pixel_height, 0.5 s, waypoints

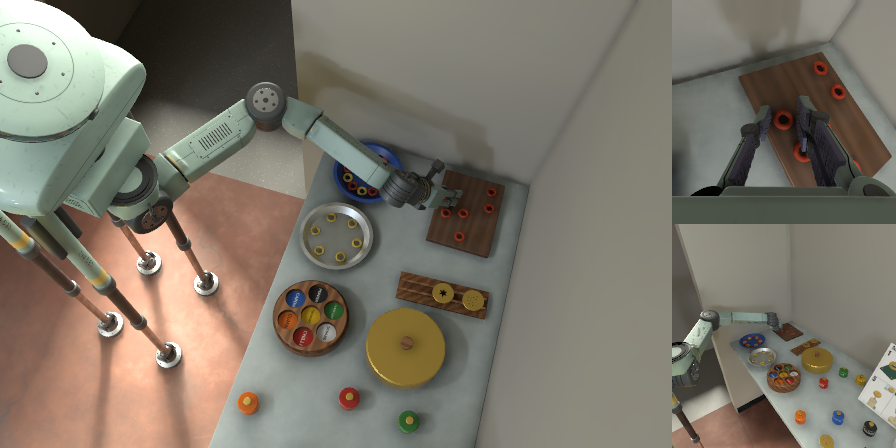R 305 1432 790, 62 71 34, 66 -23 -72, 33. Base. Camera 1473, 1 90 44, 100 -1 0

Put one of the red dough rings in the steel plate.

R447191047500500500492 B500500500
